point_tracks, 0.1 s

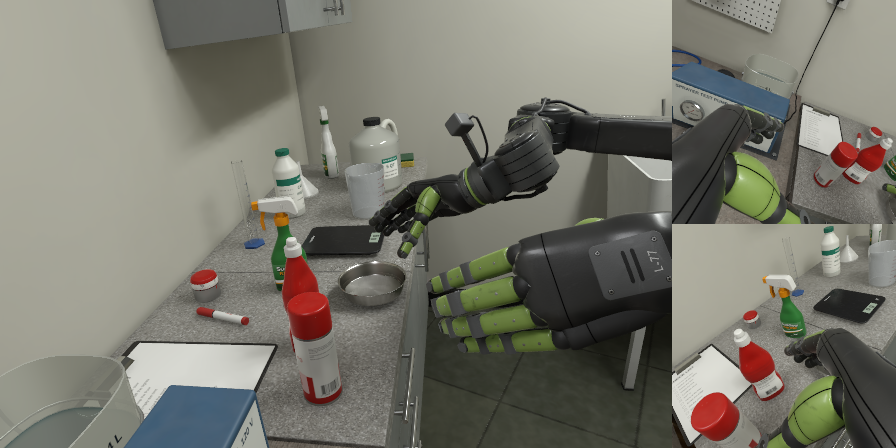R 83 17 731, -66 74 10, -25 -35 90, 96, tips 15 -12 123, 21 106 124, 4 106 125, -13 107 122, -28 104 102. L 142 44 400, -17 23 96, 95 -20 22, 96, tips 15 12 123, 21 -106 124, 4 -106 125, -13 -107 122, -28 -104 102. Camera 1428, -13 -91 -39
0: (442.3, 175.9, 0.718)
1: (403.2, 249.3, 0.678)
2: (376.5, 221.2, 0.783)
3: (0.015, -0.012, 0.123)
4: (0.021, 0.106, 0.124)
5: (0.004, 0.106, 0.125)
6: (-0.013, 0.107, 0.122)
7: (-0.028, 0.104, 0.102)
10: (604.4, 248.9, 0.285)
11: (561.3, 259.4, 0.413)
12: (440.9, 290.7, 0.388)
13: (0.015, 0.012, 0.123)
14: (0.021, -0.106, 0.124)
15: (0.004, -0.106, 0.125)
16: (-0.013, -0.107, 0.122)
17: (-0.028, -0.104, 0.102)

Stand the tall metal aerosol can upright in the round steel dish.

0: (434.0, 210.3, 0.707)
1: (389.0, 285.2, 0.672)
2: (368.8, 250.8, 0.778)
10: (604.7, 248.8, 0.285)
11: (561.5, 259.5, 0.413)
12: (440.9, 290.6, 0.387)
